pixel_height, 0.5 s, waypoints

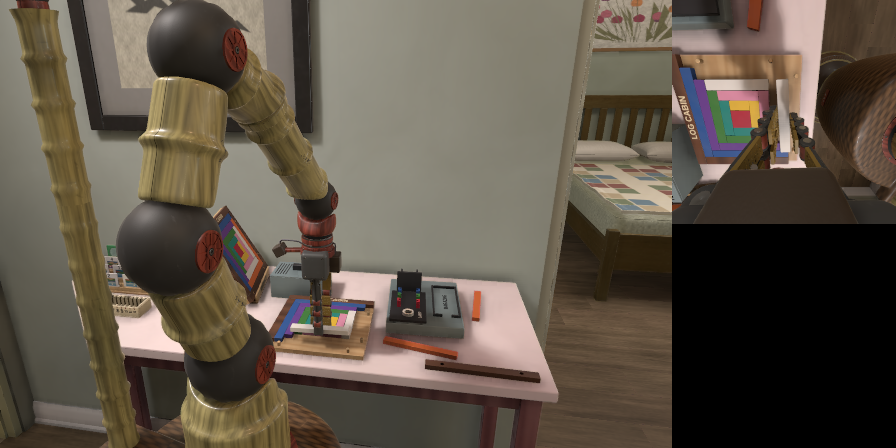R -42 531 870, 0 100 0, -14 0 -99, 17. Base. Camera 596, 0 33 94, 100 1 0

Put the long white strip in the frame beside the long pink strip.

R318327056499505500494 B500500500
